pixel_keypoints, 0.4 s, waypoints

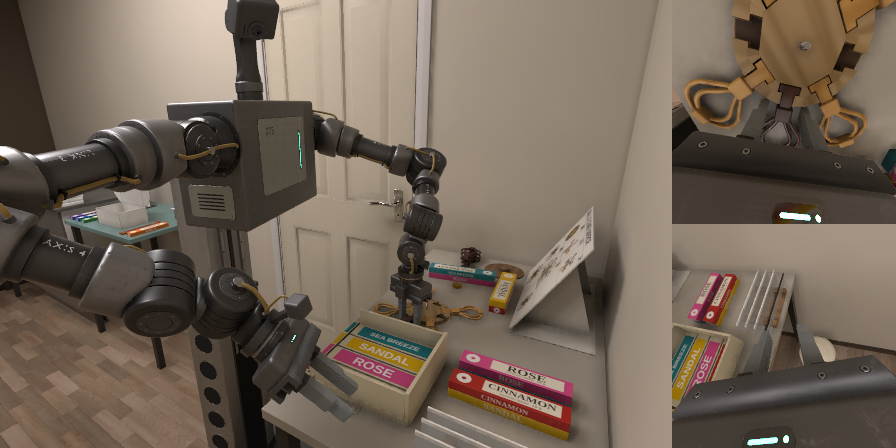R 12 236 498, 78 63 4, -19 30 -93, 36. L 208 264 1032, 4 95 30, 61 21 -76, 42. Base. Camera 1423, -4 -95 -30

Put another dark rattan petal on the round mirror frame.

R439676500 L574569496583635493563620499 B500500500
